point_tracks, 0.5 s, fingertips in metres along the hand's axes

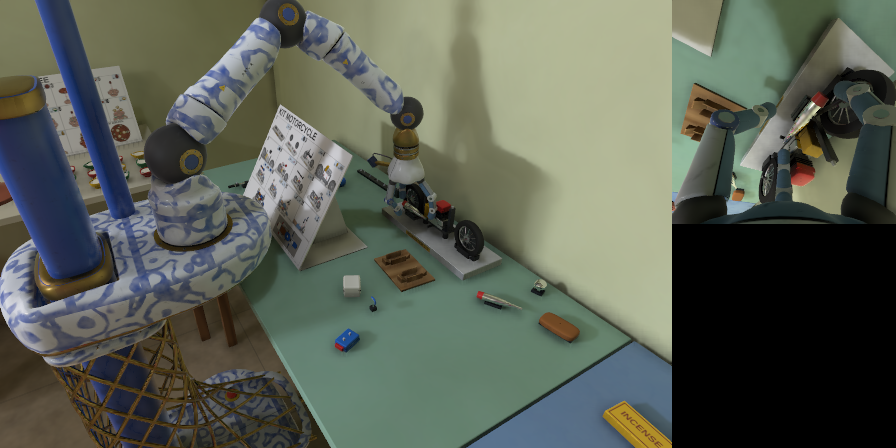R 177 -40 1146, 7 82 56, 87 -33 36, 88, tips 0 -19 146, 59 34 146, -60 34 146. Base. Camera 674, -3 -84 -54
0: (405.0, 165.1, 1.078)
1: (386.8, 213.9, 1.126)
2: (421.2, 200.7, 1.165)
3 thumb: (0.000, -0.019, 0.146)
4 index: (0.059, 0.034, 0.146)
5 middle: (-0.060, 0.034, 0.146)
base: (0.000, 0.000, 0.000)

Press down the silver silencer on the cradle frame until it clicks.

0: (405.3, 160.0, 1.071)
1: (387.0, 209.4, 1.119)
2: (421.6, 196.3, 1.158)
4 index: (0.059, 0.035, 0.146)
